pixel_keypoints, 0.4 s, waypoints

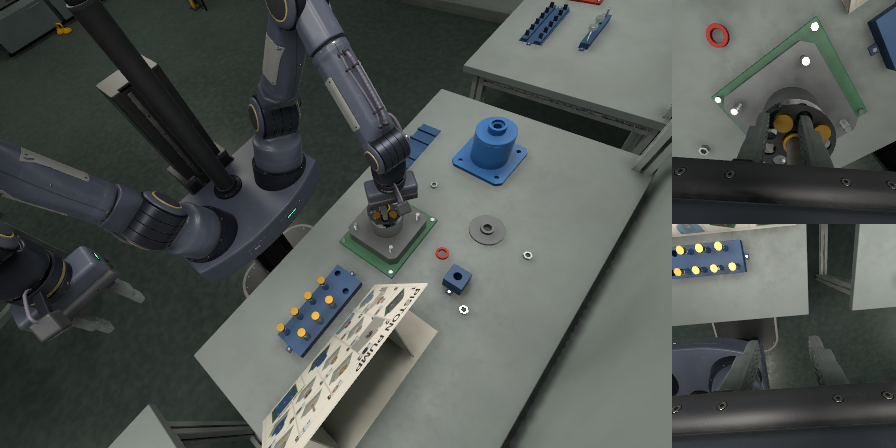R -345 138 527, 20 50 84, -65 71 -27, 50. L 142 -28 821, 19 50 84, -97 23 9, 30. Base. Camera 1649, -19 -50 -84

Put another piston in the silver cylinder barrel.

R216588500303602500267653500 L551431473544480476563473476 B500500500
